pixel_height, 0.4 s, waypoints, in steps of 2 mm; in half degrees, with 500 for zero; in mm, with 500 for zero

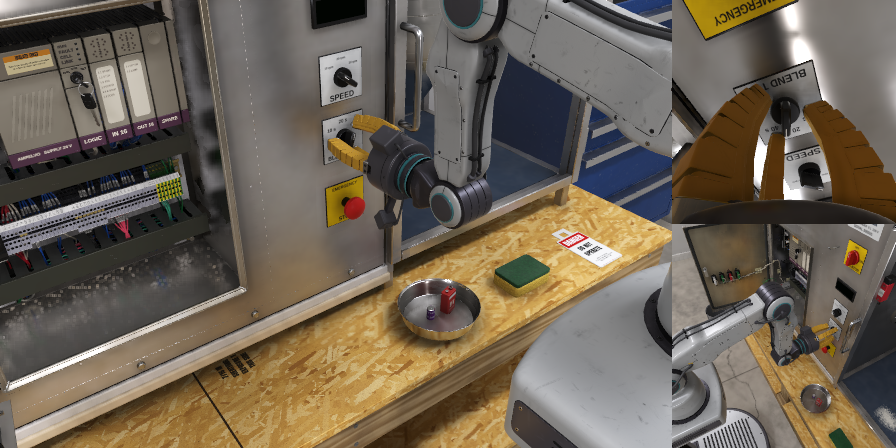R 6 429 914, -59 0 81, -81 -7 -59, 38. Camera 1390, -2 54 84, 100 3 0

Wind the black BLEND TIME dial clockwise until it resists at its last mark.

R347138481548500435491
